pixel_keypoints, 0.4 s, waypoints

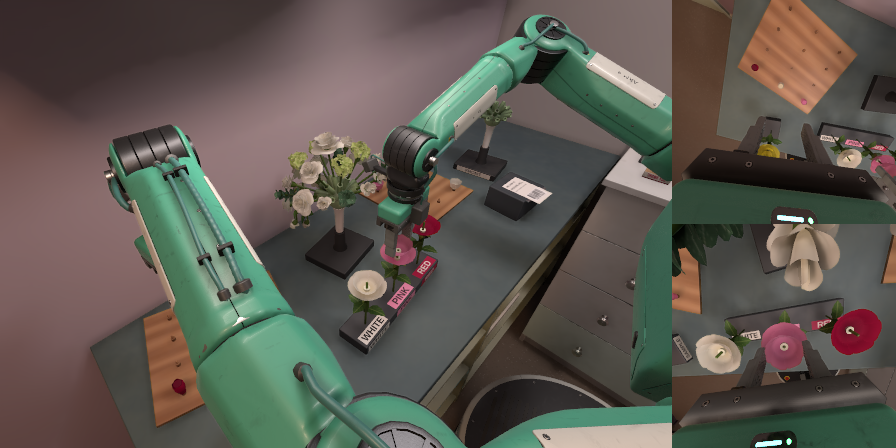R 129 37 716, 2 75 66, 63 -52 57, 52. L -193 89 524, 3 75 66, 61 -54 58, 53. Base. Camera 687, -3 -76 -65

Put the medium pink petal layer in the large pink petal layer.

R566462510552544512569518507 L346497501391564500351610500 B500500500
